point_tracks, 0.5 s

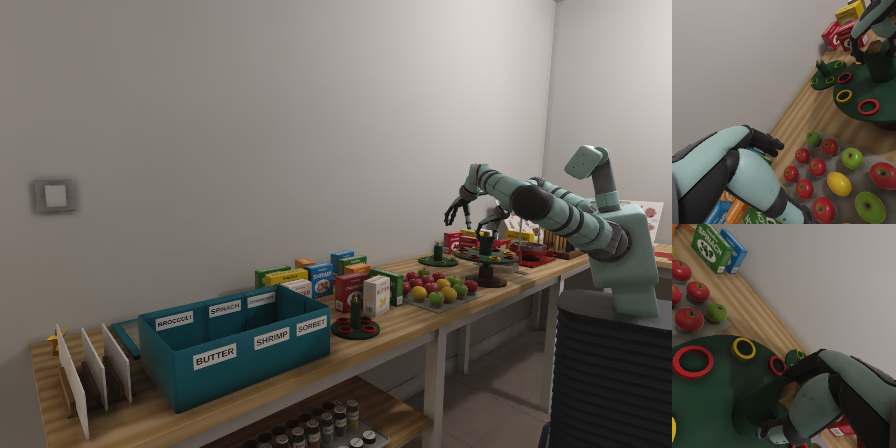R 620 64 1639, -1 99 15, -67 -12 73, 42, tips 12 11 105, 18 65 105, 3 65 105. L 435 3 1402, -1 99 15, 43 14 -89, 81, tips 13 10 103, 18 -89 104, 3 -90 105. Base. Camera 479, 1 -99 -15
0: (486.7, 209.8, 1.621)
1: (492.0, 239.7, 1.616)
2: (477.9, 237.5, 1.662)
3: (0.012, 0.011, 0.105)
4: (0.018, 0.065, 0.105)
5: (0.003, 0.065, 0.105)
10: (459.6, 189.9, 1.384)
11: (468.2, 225.9, 1.357)
12: (448.1, 221.9, 1.447)
13: (0.013, 0.010, 0.103)
14: (0.018, -0.089, 0.104)
15: (0.003, -0.090, 0.105)
base: (0.000, 0.000, 0.000)

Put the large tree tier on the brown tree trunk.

0: (488.5, 214.7, 1.610)
1: (492.0, 244.6, 1.610)
2: (481.3, 242.8, 1.646)
3: (0.014, 0.027, 0.102)
4: (0.017, 0.055, 0.104)
5: (0.003, 0.059, 0.104)
10: (459.7, 189.8, 1.384)
11: (468.3, 225.8, 1.357)
12: (448.2, 221.8, 1.447)
